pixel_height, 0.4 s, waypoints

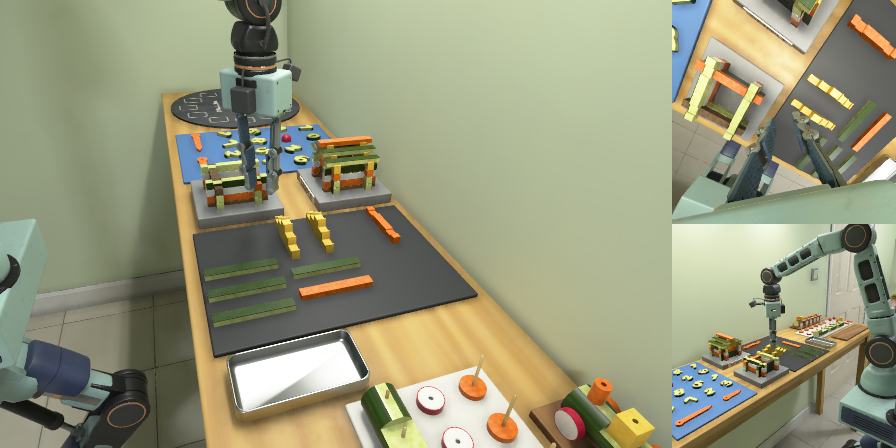R -112 344 694, 1 100 -1, 93 -1 -36, 30. Base. Camera 448, 3 53 85, 100 -5 0

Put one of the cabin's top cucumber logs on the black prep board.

R242166107501566500500 B500500500
